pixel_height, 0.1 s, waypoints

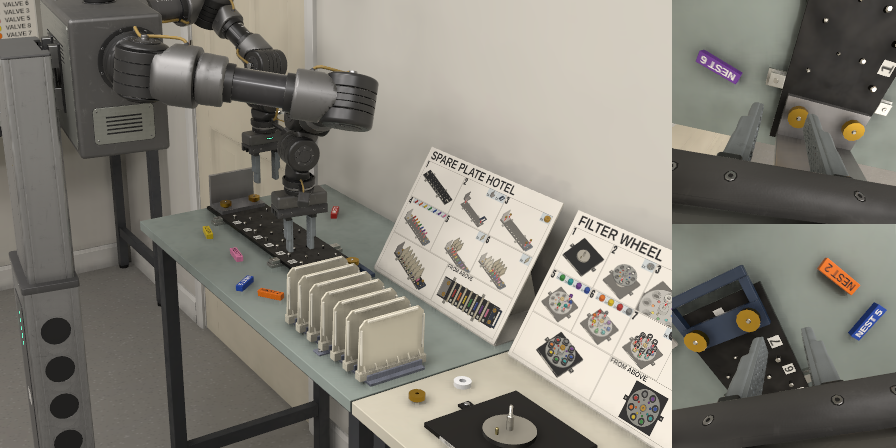R -77 851 2027, 0 100 0, -93 1 -37, 36. L -177 851 2474, 0 100 0, -83 0 -55, 42. Base. Camera 947, 0 37 93, 100 0 0

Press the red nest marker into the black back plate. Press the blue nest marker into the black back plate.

R279248086499394501500 L295180086500537501494 B500500500
